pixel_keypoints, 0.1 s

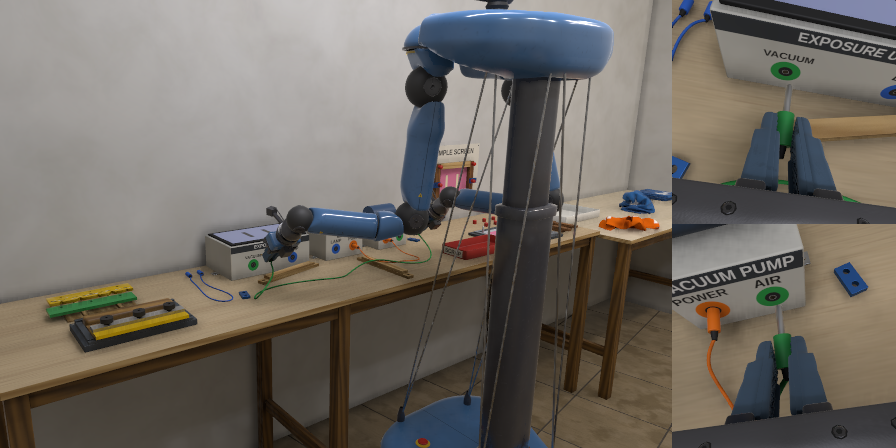R 307 25 2054, -42 53 74, 82 -12 55, 14. L -203 98 1655, -46 50 73, 80 -13 59, 14. Base. Camera 1371, 1 -97 -23

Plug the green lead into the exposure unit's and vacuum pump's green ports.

R594484507575511508578510504 L444524516432552512426554517 B500500500
